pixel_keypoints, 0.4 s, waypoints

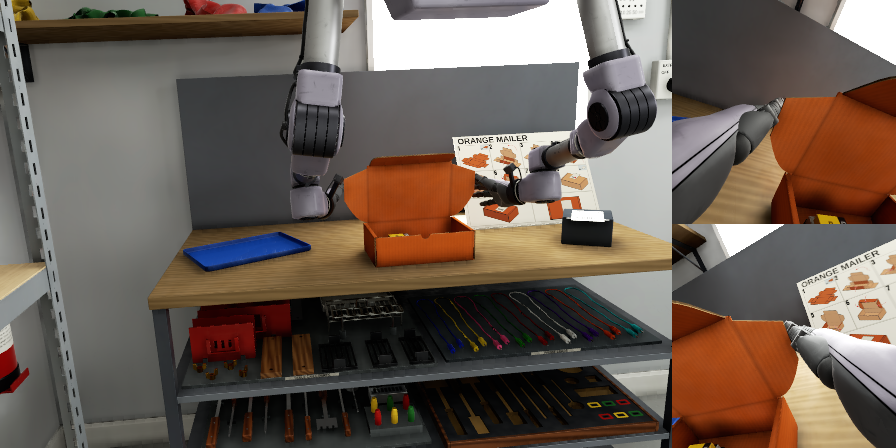R 340 -58 1448, -83 44 34, 14 -43 89, 29, tips 54 105 74, 30 144 97, 5 153 102, -20 145 97, -44 120 88. L 55 -38 1417, 79 32 53, 39 40 -83, 27, tips 54 -104 74, 30 -141 100, 5 -153 102, -20 -145 97, -44 -122 85. Base. Camera 1214, -4 -97 -23

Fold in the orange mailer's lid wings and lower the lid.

R660440467617478470618465476t502499501i500500500r500499501l500502498 L500455473542486477530474481t502501500i500498496r500500500l500501501 B500500500
